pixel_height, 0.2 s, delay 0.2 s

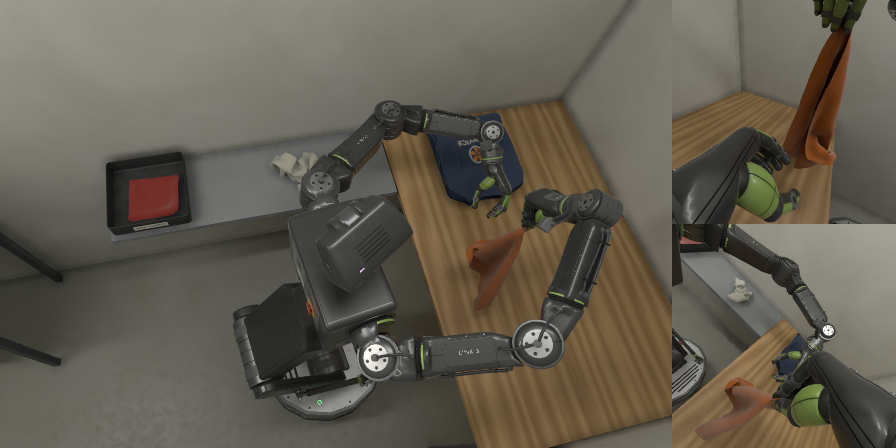R 516 1012 498, 5 99 -13, -37 13 92, 0, tips 13 44 124, 21 50 126, 3 47 125, -12 47 122, -27 49 109. L 491 1209 639, -41 71 -58, -80 3 60, 33, tips 15 -23 124, 21 -70 125, 4 -71 125, -13 -71 122, -27 -73 110. Base. Camera 1477, 4 90 43, 100 -5 0

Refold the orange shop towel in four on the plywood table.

R527223465500500500500t507533481i498479490m503490494 L480206254488481509501t500500500i500499500m499499500r500500500l500500500
